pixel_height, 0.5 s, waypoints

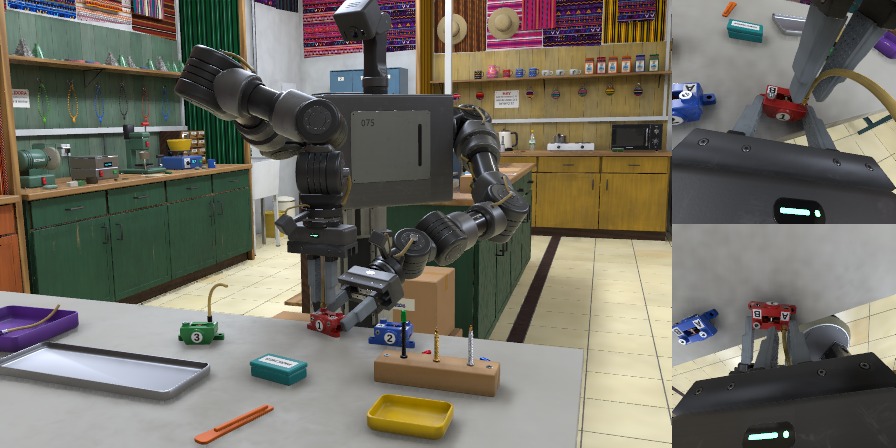R -28 290 1099, -1 100 0, -88 -1 48, 17. L -9 329 1090, -68 40 -62, -68 0 74, 54. Camera 347, 0 15 99, 100 2 0

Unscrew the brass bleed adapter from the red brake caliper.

R322299049500540500500 L334318018500500500490
